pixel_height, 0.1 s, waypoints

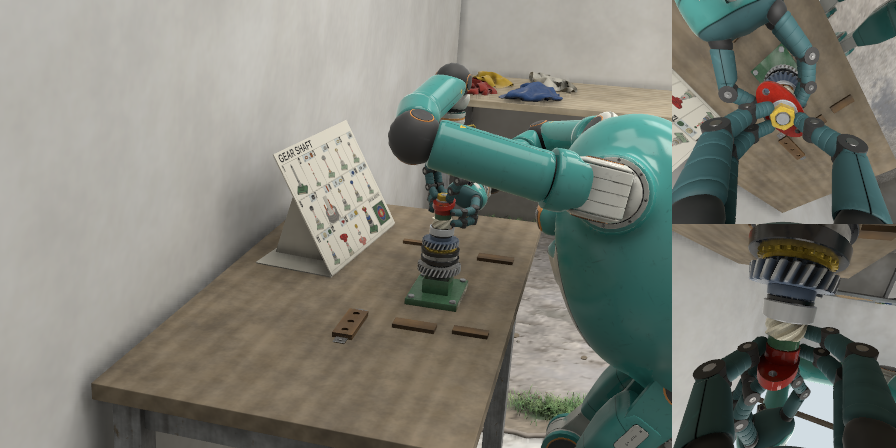R 248 580 1821, -53 10 -84, 84 22 -50, 33, tips 0 -25 145, 12 27 146, -12 21 146. L 244 537 1816, 0 100 0, 53 0 -85, 19, tips 0 18 145, 12 -19 146, -12 -17 146. Camera 766, 1 32 95, 100 -3 0

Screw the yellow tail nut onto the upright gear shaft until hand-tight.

R444211187500501501484t500499500i500499500m500499500 L444192229499500500485t500499500i500501500m500501500
